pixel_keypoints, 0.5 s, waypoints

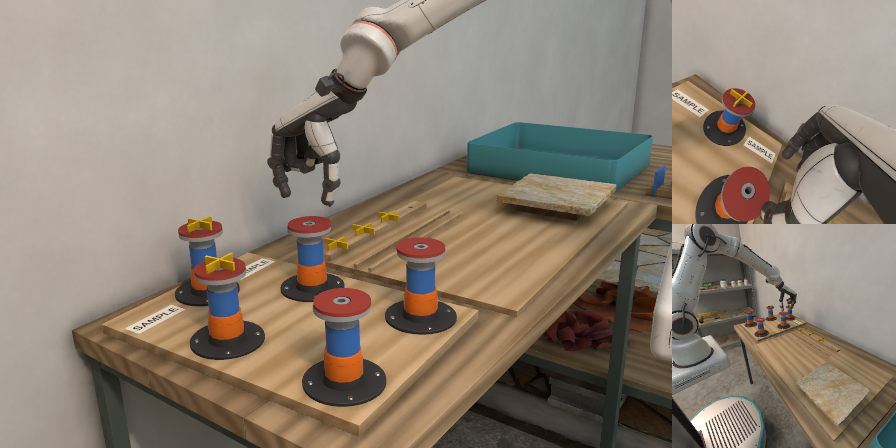R -54 -58 1188, 3 94 33, -81 -17 56, 47, tips 21 19 177, 21 113 178, 9 62 105, -14 58 93, -30 55 84. Base. Camera 1355, -4 -94 -34

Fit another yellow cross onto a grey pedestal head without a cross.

R517338634534430631504423630i500501500m500500500r500500499l500500500 B500500500
